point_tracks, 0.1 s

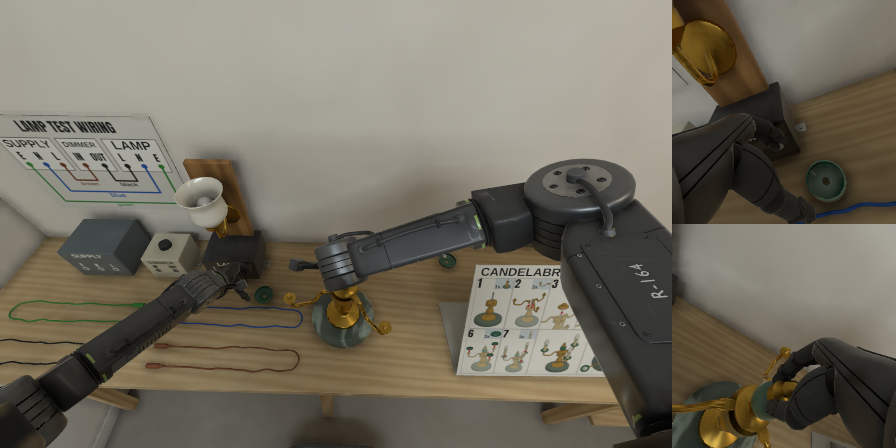R 16 103 627, -3 66 75, 26 -72 64, 18, tips 13 24 104, 20 52 105, 11 56 105, -8 36 47, -18 35 43. L -243 165 787, 30 58 76, 22 73 -65, 70, tips 12 2 105, 20 -80 105, 5 -80 106, -8 -34 55, -18 -32 50. Base. Head 3 49. Camera 1582, 0 -66 -75
0: (345.5, 235.9, 0.536)
1: (340.2, 277.8, 0.615)
2: (344.5, 263.5, 0.639)
3: (0.013, 0.024, 0.104)
4: (0.020, 0.052, 0.105)
5: (0.011, 0.056, 0.105)
6: (-0.008, 0.036, 0.047)
7: (-0.018, 0.035, 0.043)
10: (219.2, 262.6, 0.696)
11: (246.3, 298.3, 0.758)
12: (245.5, 269.8, 0.816)
13: (0.012, 0.002, 0.105)
14: (0.020, -0.080, 0.105)
15: (0.005, -0.080, 0.106)
16: (-0.008, -0.034, 0.055)
17: (-0.018, -0.032, 0.050)
base: (0.000, 0.000, 0.000)
head: (0.051, 0.850)

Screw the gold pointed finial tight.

0: (345.8, 236.6, 0.535)
1: (341.4, 275.7, 0.618)
2: (344.0, 267.1, 0.632)
3: (0.023, 0.054, 0.090)
4: (0.018, 0.038, 0.099)
5: (0.004, 0.035, 0.094)
10: (219.1, 262.9, 0.695)
11: (246.2, 298.5, 0.757)
12: (245.4, 270.0, 0.815)
16: (-0.008, -0.034, 0.054)
17: (-0.018, -0.032, 0.049)
head: (0.049, 0.849)
